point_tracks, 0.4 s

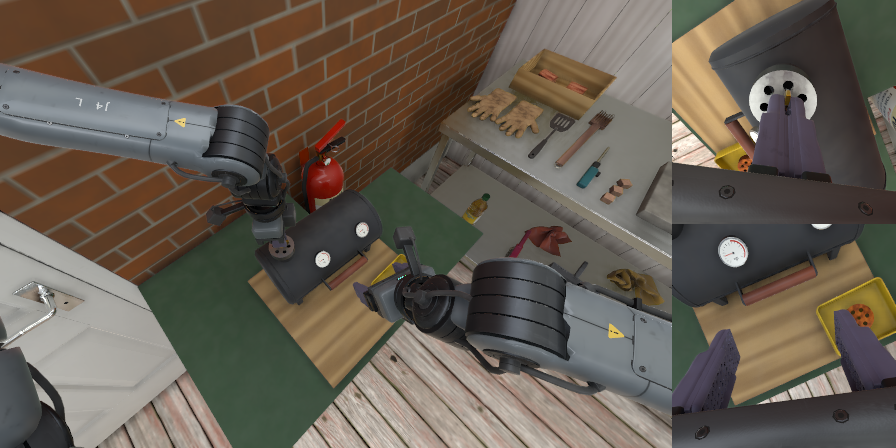R 82 106 527, -25 2 97, 89 -39 24, 77. L -122 35 602, 0 52 86, -7 -85 52, 3. Base. Camera 796, 0 -52 -85
0: (411.3, 293.5, 0.410)
1: (356.2, 290.7, 0.515)
2: (400.2, 268.3, 0.538)
10: (266.5, 207.8, 0.500)
11: (278.6, 234.6, 0.608)
12: (278.2, 243.9, 0.596)
base: (0.000, 0.000, 0.000)

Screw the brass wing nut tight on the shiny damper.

0: (411.2, 293.5, 0.410)
1: (356.1, 290.7, 0.515)
2: (400.1, 268.3, 0.538)
10: (266.5, 207.5, 0.500)
11: (282.0, 236.3, 0.606)
12: (274.6, 242.0, 0.599)
